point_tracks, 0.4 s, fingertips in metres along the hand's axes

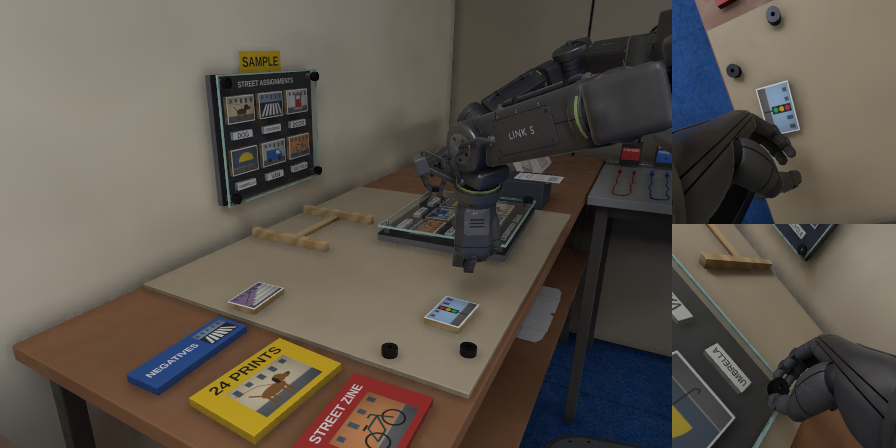R 269 -100 1316, 4 95 31, -94 -7 32, 14, tips 12 28 104, 20 54 105, 5 54 105, -9 34 48, -18 34 44. L 199 41 776, 13 32 94, 2 -95 32, 14, tips 13 -26 104, 20 -52 105, 6 -53 106, -8 -34 55, -18 -33 50. Base. Camera 394, -2 -95 -32
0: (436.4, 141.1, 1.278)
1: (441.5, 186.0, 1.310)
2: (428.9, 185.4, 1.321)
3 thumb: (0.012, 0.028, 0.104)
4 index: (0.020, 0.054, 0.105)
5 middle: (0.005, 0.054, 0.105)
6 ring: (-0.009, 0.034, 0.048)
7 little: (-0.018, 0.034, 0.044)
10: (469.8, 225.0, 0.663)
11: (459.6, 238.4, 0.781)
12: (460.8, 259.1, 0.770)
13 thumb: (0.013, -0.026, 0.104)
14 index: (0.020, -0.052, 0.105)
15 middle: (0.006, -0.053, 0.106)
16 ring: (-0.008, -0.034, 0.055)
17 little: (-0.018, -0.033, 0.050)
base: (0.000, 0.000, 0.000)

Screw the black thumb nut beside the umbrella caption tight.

0: (436.7, 140.9, 1.277)
1: (437.5, 186.3, 1.308)
2: (432.4, 184.9, 1.324)
3 thumb: (0.014, 0.043, 0.099)
4 index: (0.018, 0.043, 0.102)
5 middle: (0.005, 0.045, 0.102)
6 ring: (-0.009, 0.036, 0.047)
7 little: (-0.018, 0.035, 0.043)
10: (469.9, 224.9, 0.663)
11: (459.6, 238.4, 0.781)
12: (460.8, 259.1, 0.770)
16 ring: (-0.009, -0.034, 0.055)
